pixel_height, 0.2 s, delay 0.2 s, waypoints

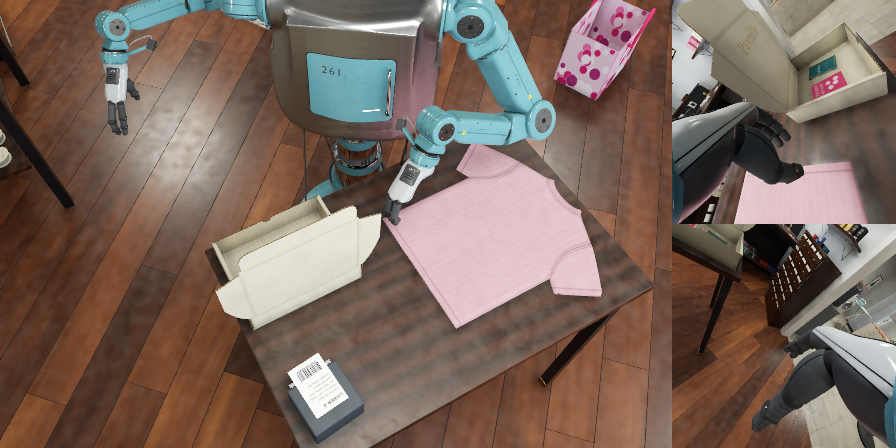R -563 1213 1072, 0 100 0, -15 0 -99, 96, tips 15 -12 123, 21 106 124, 4 106 125. L 119 1206 768, 0 100 -1, 55 0 83, 40, tips 15 -19 125, 21 -74 125, 4 -74 125. Base. Camera 1334, -2 86 52, 100 2 0

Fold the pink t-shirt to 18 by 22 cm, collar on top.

R128112122 L399207128500500500499t500500500i500500500m500500500 B495517549
